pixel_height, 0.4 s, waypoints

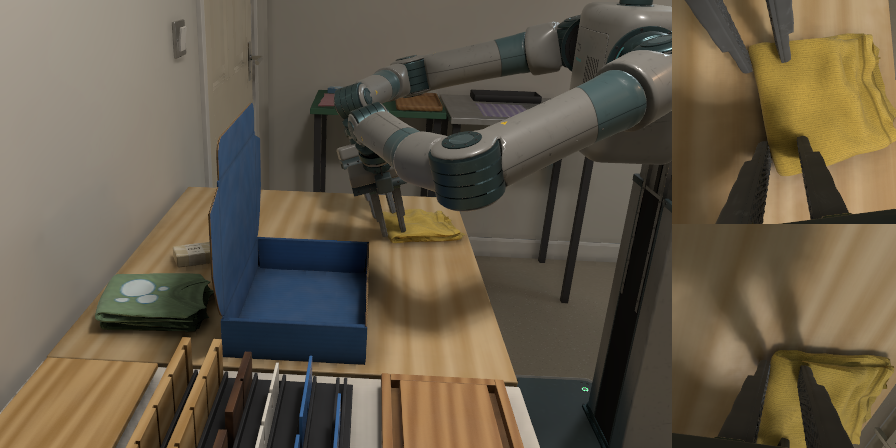R 124 528 1403, 30 93 -19, 95 -27 18, 30. L 137 527 1298, 25 93 26, 96 -27 5, 29. Base. Camera 557, 1 37 93, 100 -3 0

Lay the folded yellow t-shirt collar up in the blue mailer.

R382213022500500500499 L392230021500500500500 B500500500
